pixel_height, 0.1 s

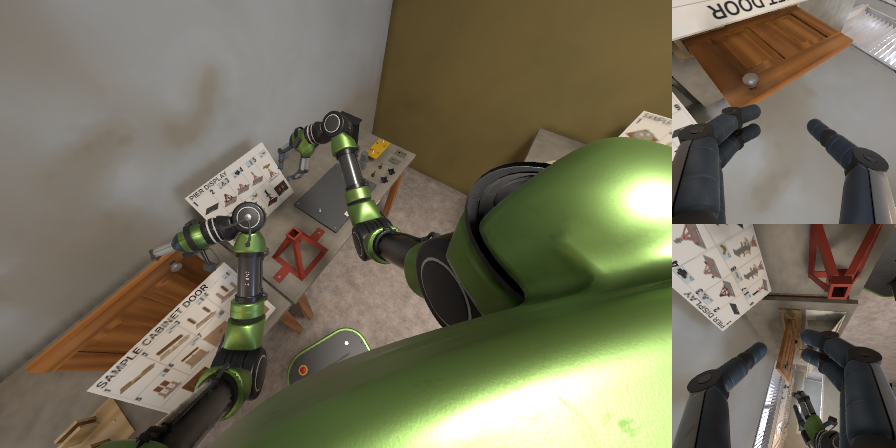R -169 588 570, -55 77 -31, 73 27 -63, 36, tips 0 -27 146, 12 26 146, -12 26 147. L -417 542 241, -82 57 -7, -43 -69 -58, 50, tips 0 34 145, 12 -33 147, -12 -33 146. Base. Camera 960, 0 86 52, 100 0 0

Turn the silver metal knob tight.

R286170372500500500499t500500500i500501500m500501500 L171252420500500500500t500500500i500500500m500500500 B500500500
